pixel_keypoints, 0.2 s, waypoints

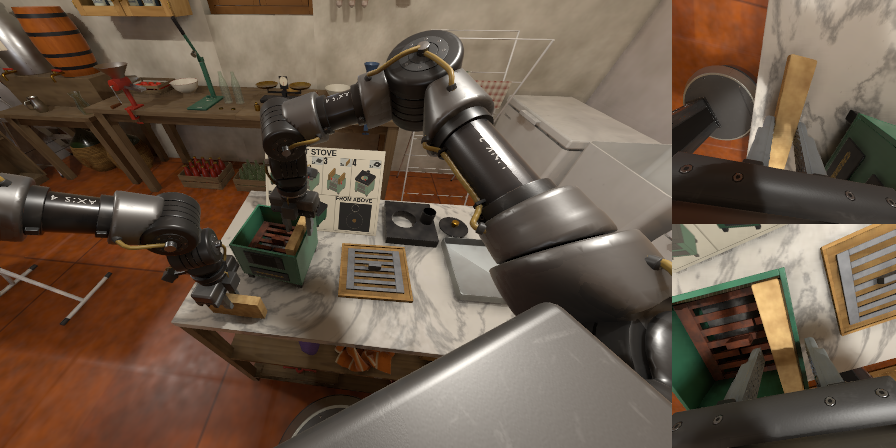R -101 13 615, 0 70 71, 97 16 -15, 50. L -273 194 582, 0 70 72, 12 -71 69, 24. Base. Head -23 46. Camera 636, 0 -70 -72

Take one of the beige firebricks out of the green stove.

R457454499458504494468508504 L377573501401591515389629485 B500500500 E501500
